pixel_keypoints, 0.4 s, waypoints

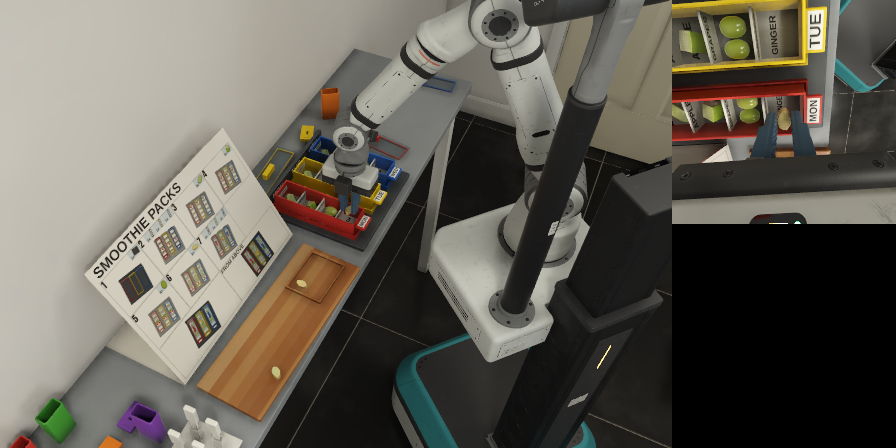R 29 -39 1462, 0 66 75, 90 33 -28, 15. Base. Camera 2003, 0 -66 -75

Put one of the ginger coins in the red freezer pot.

R512425512506478510517485512 B500500500
